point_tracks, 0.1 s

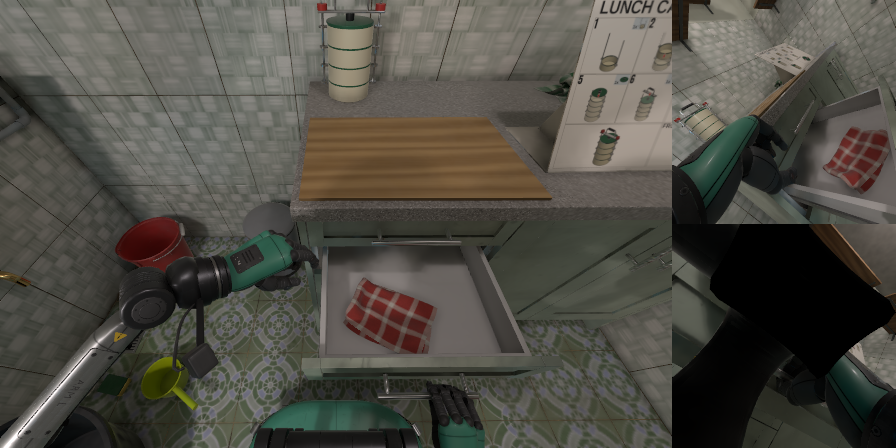R 196 342 500, 0 -31 95, 0 -95 -31, 0, tips 15 46 122, 17 54 125, 5 44 122, -11 50 121, -27 60 109. L -58 87 435, 42 34 84, -71 70 7, 17, tips 15 -25 124, 15 -70 126, 7 -44 74, -10 -40 66, -22 -40 60. Base. Head 0 40. Camera 1246, 0 -64 -77
0: (459.2, 462.2, 0.386)
1: (429.9, 393.2, 0.503)
2: (431.1, 386.0, 0.497)
3: (0.015, 0.046, 0.122)
4: (0.017, 0.054, 0.125)
5: (0.005, 0.044, 0.122)
6: (-0.011, 0.050, 0.121)
7: (-0.027, 0.060, 0.109)
10: (255.8, 256.4, 0.335)
11: (295.4, 278.8, 0.437)
12: (309.7, 264.6, 0.434)
13: (0.015, -0.025, 0.124)
14: (0.015, -0.070, 0.126)
15: (0.007, -0.044, 0.074)
16: (-0.010, -0.040, 0.066)
17: (-0.022, -0.040, 0.060)
base: (0.000, 0.000, 0.000)
head: (0.002, 0.697)

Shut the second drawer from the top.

0: (459.4, 462.6, 0.384)
1: (430.2, 393.3, 0.501)
2: (431.4, 386.0, 0.495)
3: (0.018, 0.072, 0.108)
4: (0.020, 0.035, 0.116)
5: (0.005, 0.038, 0.118)
6: (-0.012, 0.049, 0.120)
7: (-0.027, 0.057, 0.109)
10: (255.8, 256.3, 0.335)
11: (295.2, 278.8, 0.437)
12: (309.7, 264.5, 0.434)
15: (0.007, -0.044, 0.075)
17: (-0.021, -0.039, 0.060)
head: (0.000, 0.697)
